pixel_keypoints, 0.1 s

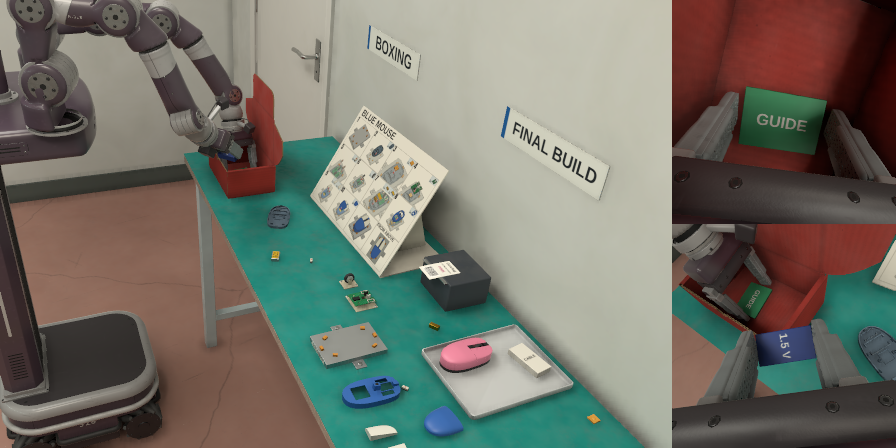R -286 -197 1690, 27 20 94, 91 27 -32, 51. L -291 -161 1917, 10 96 28, -85 23 -47, 82. Base. Camera 1698, 6 -85 -52

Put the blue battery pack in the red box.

R372366500382384499403392501 L398346491388411492419401492 B500500500
